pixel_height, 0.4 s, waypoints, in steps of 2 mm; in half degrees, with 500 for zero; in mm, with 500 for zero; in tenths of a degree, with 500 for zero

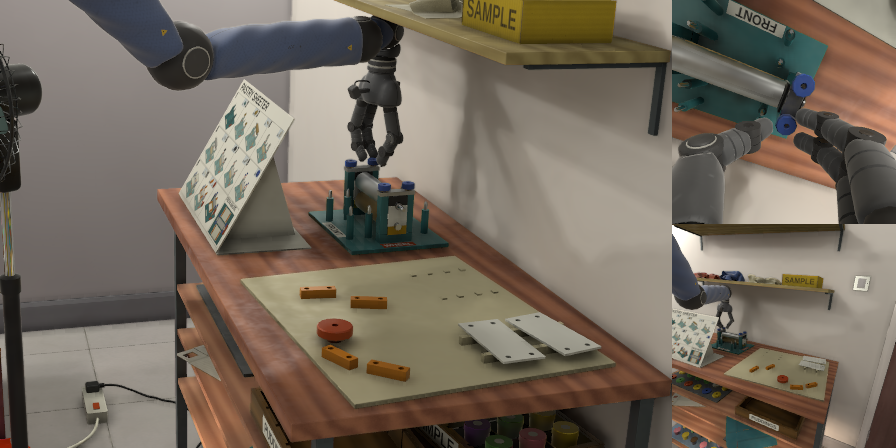R 103 558 2271, -3 100 3, -61 -4 79, 24, tips 0 -24 177, 15 23 178, -15 23 178. Base. Camera 1464, 1 30 95, 100 -4 0

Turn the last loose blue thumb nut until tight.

R374153452500499500495t500504500i500495500m500496500 B500500500
